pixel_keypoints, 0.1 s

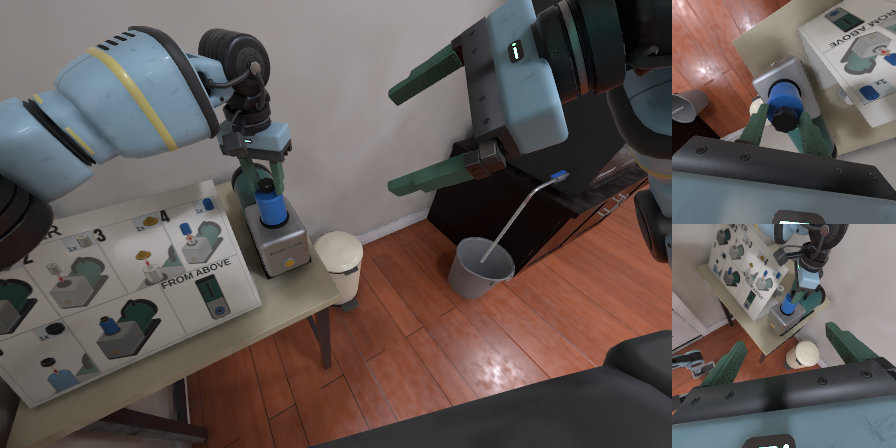R 71 -95 262, -68 19 70, 8 -94 33, 110. L -137 -76 483, 0 69 72, -98 -16 15, 43. Base. Head -12 46. Camera 1307, 0 -69 -72

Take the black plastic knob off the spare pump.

R708259500 L415353500425440494436443506 E500499
